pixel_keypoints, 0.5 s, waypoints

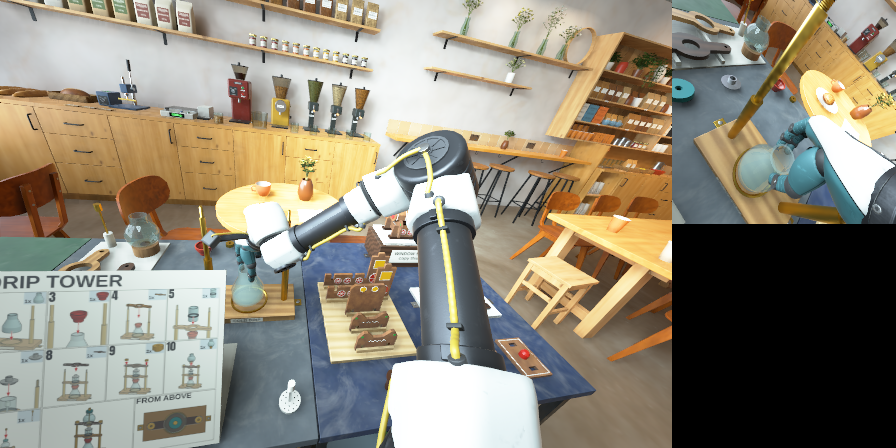R -232 122 635, -14 87 47, -55 -47 69, 36, tips 15 18 125, 24 70 126, 6 69 125, -10 43 56, -22 42 51. Base. Head -57 23. Camera 1324, 14 -87 -47

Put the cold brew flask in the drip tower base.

R412513507415577514411563498t502521496i498489497m500492498r500499500l501499501 B500500500 E500500
